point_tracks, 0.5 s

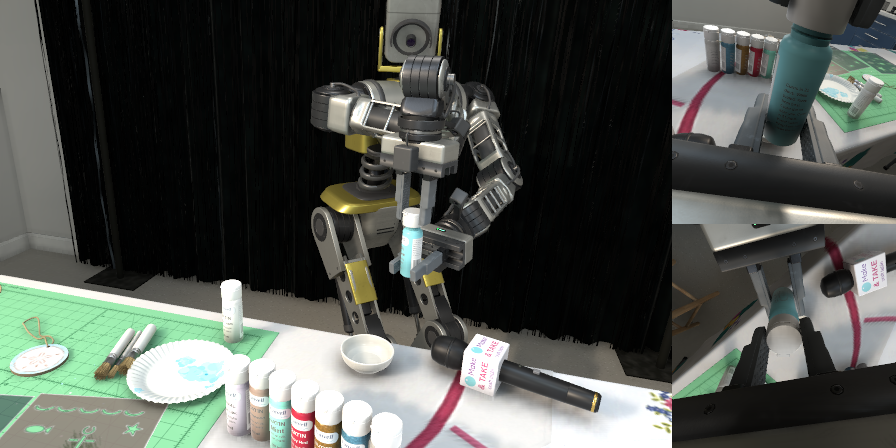R 123 -16 802, -3 94 34, 75 24 -62, 31. L 115 74 827, -67 39 -63, -74 -25 63, 31. Camera 481, 3 -94 -34
0: (418.9, 137.6, 0.761)
1: (399.2, 209.4, 0.817)
2: (426.5, 216.9, 0.786)
10: (444.1, 238.0, 0.903)
11: (392.5, 263.5, 0.843)
12: (418.2, 272.9, 0.811)

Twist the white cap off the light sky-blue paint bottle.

0: (419.0, 135.3, 0.760)
1: (400.0, 208.0, 0.813)
2: (425.8, 214.2, 0.787)
10: (444.1, 238.0, 0.903)
11: (393.7, 263.7, 0.841)
12: (416.8, 272.2, 0.813)
